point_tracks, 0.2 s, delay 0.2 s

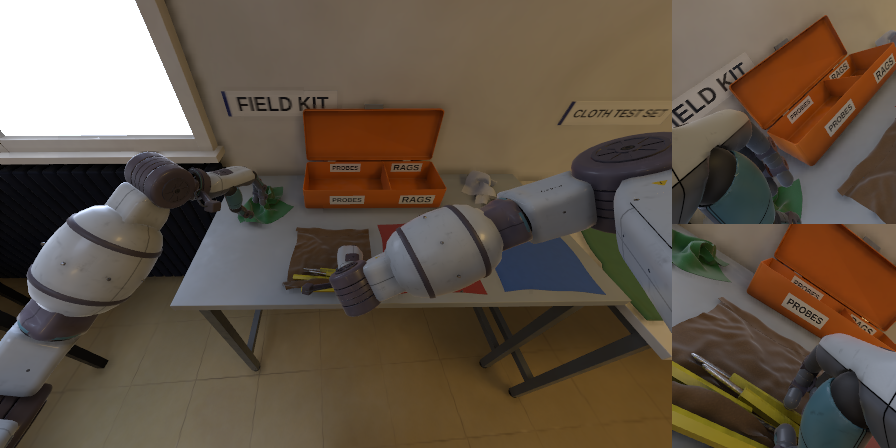R 31 155 713, 1 58 81, 10 -81 58, 8, tips 24 38 133, 26 79 135, 8 54 93. L -229 -50 675, 11 52 84, -41 80 -44, 29, tips 21 -33 153, 30 -83 155, 6 -83 155. Base. Head 0 45. Camera 1446, 0 -71 -71
0: (346.7, 256.4, 0.615)
1: (345.2, 279.9, 0.705)
2: (345.9, 271.0, 0.721)
3: (0.024, 0.038, 0.133)
4: (0.026, 0.079, 0.135)
5: (0.008, 0.054, 0.093)
10: (233.1, 175.5, 0.574)
11: (248.3, 211.9, 0.665)
12: (258.1, 198.5, 0.686)
13: (0.021, -0.033, 0.153)
14: (0.030, -0.083, 0.155)
15: (0.006, -0.083, 0.155)
base: (0.000, 0.000, 0.000)
head: (0.001, 0.786)

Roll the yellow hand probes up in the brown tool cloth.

0: (346.7, 256.4, 0.615)
1: (345.3, 278.6, 0.707)
2: (345.8, 272.3, 0.719)
3: (0.024, 0.042, 0.133)
4: (0.027, 0.070, 0.135)
10: (233.3, 175.5, 0.574)
11: (248.4, 212.0, 0.665)
12: (258.3, 198.4, 0.687)
13: (0.021, -0.034, 0.153)
14: (0.030, -0.082, 0.155)
15: (0.006, -0.082, 0.155)
